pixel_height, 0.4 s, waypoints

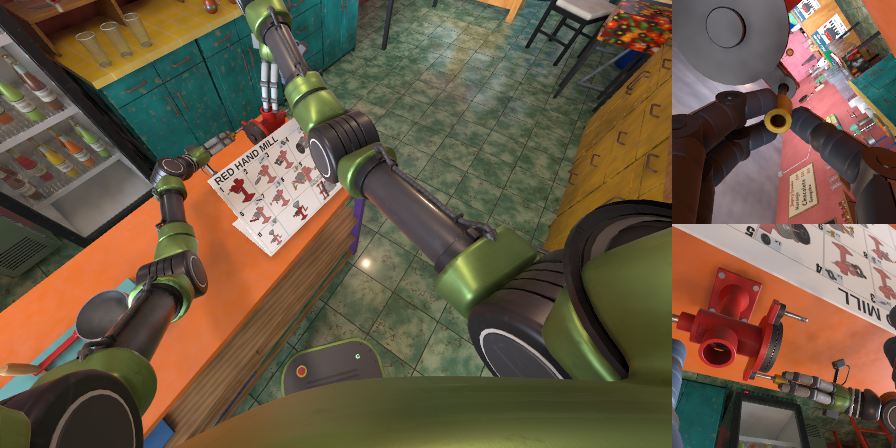R -157 434 665, -6 99 -11, -12 -11 -99, 126, tips 0 -75 146, 12 74 147, -12 74 147. L -361 614 685, 64 1 77, -55 70 45, 6, tips 0 11 145, 12 -13 146, -12 -11 147. Base. Camera 782, 0 87 50, 100 0 0

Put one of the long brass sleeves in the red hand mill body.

R277091348 L228137168500500500494t500490496i500508497m500510496 B500500500
